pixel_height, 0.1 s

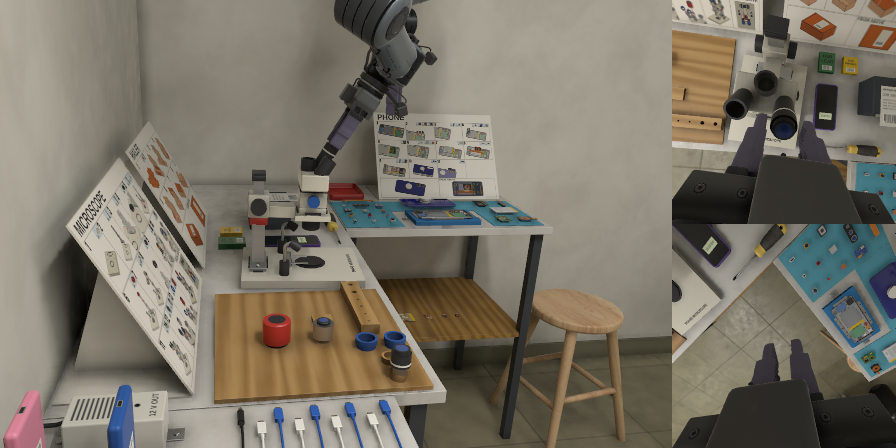R 154 179 1524, 0 100 0, 34 0 94, 17. L 12 222 1281, -52 85 -6, -12 0 99, 39. Base. Camera 515, 2 31 95, 100 -5 0

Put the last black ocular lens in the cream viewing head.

R392109335 L340135304500499498500 B500500500
